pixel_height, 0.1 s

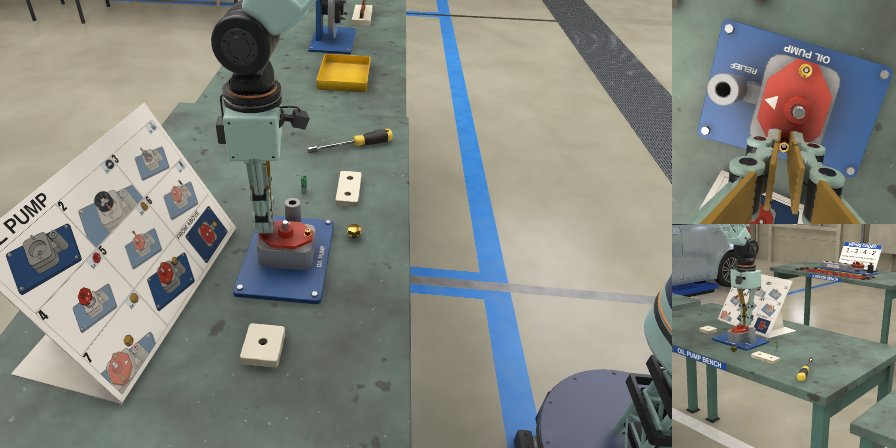R -123 599 749, 0 100 1, 3 1 -100, 9. Camera 691, 1 63 78, 100 -2 0

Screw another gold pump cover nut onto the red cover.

R263218092500539500491
